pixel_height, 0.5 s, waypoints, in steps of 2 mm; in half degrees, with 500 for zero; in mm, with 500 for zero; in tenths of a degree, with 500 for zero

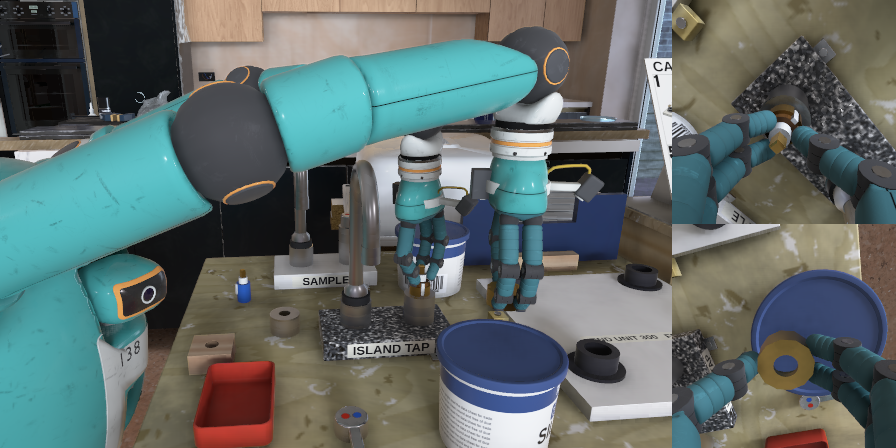R 186 239 532, 0 100 0, -8 0 -100, 30, tips 0 -24 145, 12 23 147, -12 23 146. L 123 299 725, 5 100 6, -64 8 -77, 10, tips 0 14 146, 12 -14 147, -12 -13 147. Base. Camera 1395, 0 30 96, 100 0 0

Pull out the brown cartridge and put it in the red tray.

R504287578500500500485t500518494i500485495m500485495 L419268551500500500490t500489496i500507497m500507498 B500500500
